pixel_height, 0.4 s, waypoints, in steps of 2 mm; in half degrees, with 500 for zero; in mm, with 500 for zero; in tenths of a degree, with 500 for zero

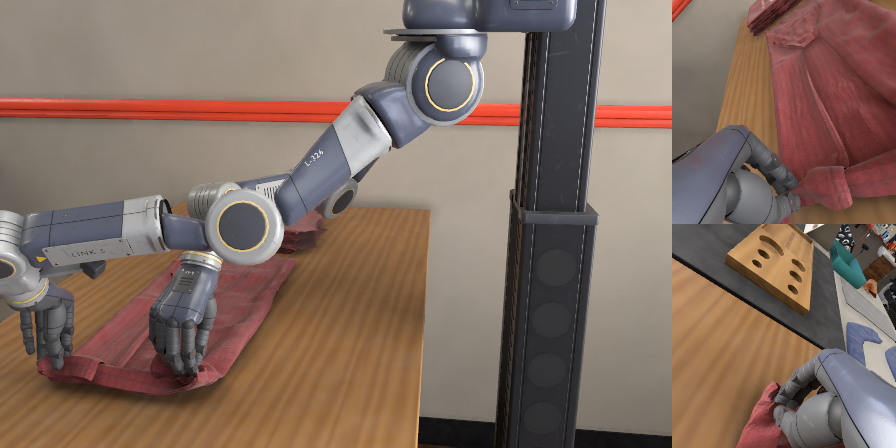R -203 461 875, 0 100 0, -32 0 -95, 0, tips 15 47 121, 19 59 126, 4 56 125, -13 51 122, -28 53 109. L -406 461 900, 0 100 0, 8 0 -100, 2, tips 14 -33 125, 21 -50 125, 5 -51 126, -13 -47 122, -28 -49 109. Base. Camera 1309, 0 28 96, 100 0 0

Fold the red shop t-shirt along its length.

R199343435500500500500t504525486i501479491m501490495r500501500l500500500 L065336434500500500498t505460480i498522489m500511494r500500500l500500500 B500500500
